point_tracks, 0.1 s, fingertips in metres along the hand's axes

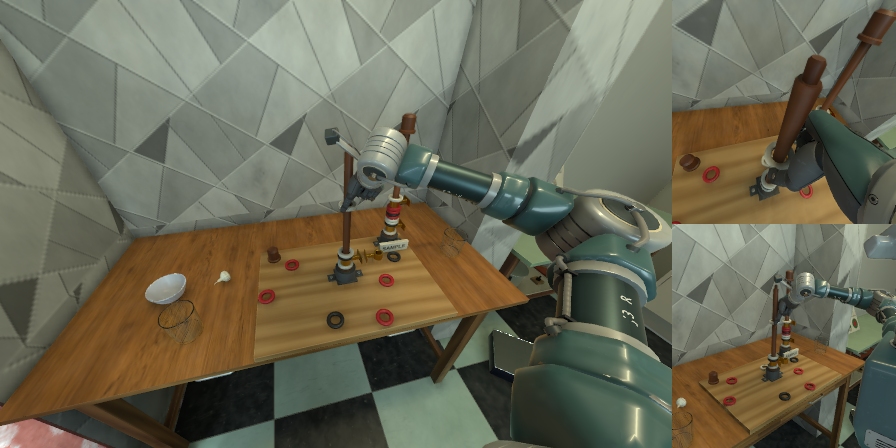R 34 -58 595, -38 64 67, 40 -54 74, 29, tips 16 15 124, 15 75 125, 7 45 63, -10 43 56, -22 42 51. Base. Head -25 35. Camera 609, 0 -81 -58
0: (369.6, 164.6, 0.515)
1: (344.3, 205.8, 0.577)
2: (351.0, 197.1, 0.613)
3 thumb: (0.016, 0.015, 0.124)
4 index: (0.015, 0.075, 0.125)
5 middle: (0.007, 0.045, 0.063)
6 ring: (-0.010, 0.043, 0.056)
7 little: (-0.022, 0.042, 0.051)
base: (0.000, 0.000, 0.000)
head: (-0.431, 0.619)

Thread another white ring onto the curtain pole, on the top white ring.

0: (367.4, 186.9, 0.548)
1: (344.7, 222.1, 0.616)
2: (349.1, 215.6, 0.641)
3 thumb: (0.016, 0.024, 0.123)
4 index: (0.016, 0.067, 0.124)
6 ring: (-0.010, 0.042, 0.056)
7 little: (-0.021, 0.041, 0.051)
